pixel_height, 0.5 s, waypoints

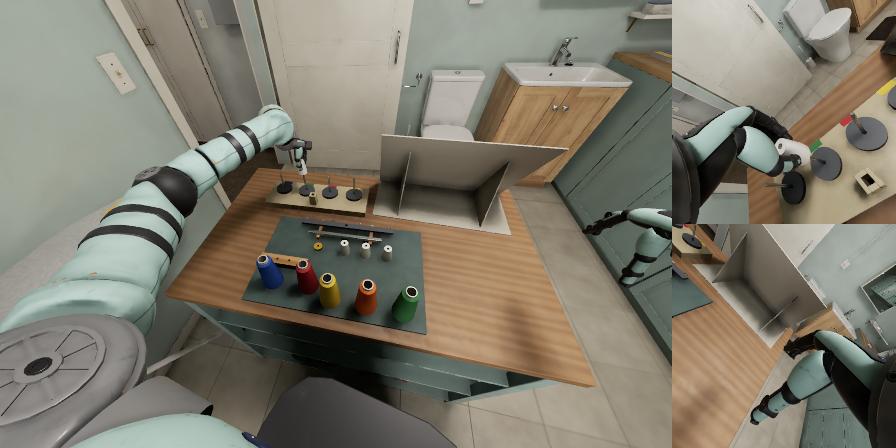R 424 323 206, 0 100 0, 21 0 98, 81, tips 13 -10 103, 18 89 104, 3 90 105. L -134 416 638, 0 100 0, -14 0 -99, 18, tips 13 -24 104, 17 -56 105, 3 -55 105. Base. Camera 556, -4 75 67, 100 5 0

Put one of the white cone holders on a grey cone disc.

R607252233t500500500 L303174101500500500485t501490497i500507498m500503499 B500500500
